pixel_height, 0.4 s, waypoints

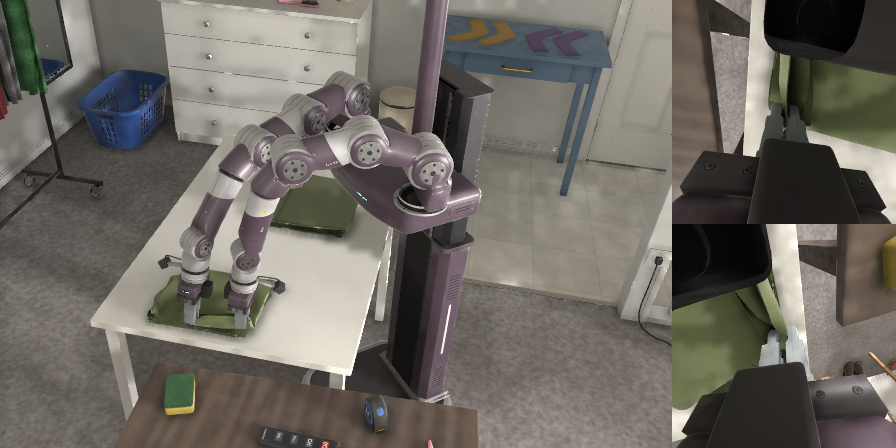R -329 1221 1256, -13 98 -13, -21 -15 -97, 11. L -198 1222 1244, -9 100 1, 21 1 98, 8. Base. Camera 1264, 2 59 81, 100 -3 0

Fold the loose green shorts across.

R189316043500500500513 L241322041500500499516 B500500500
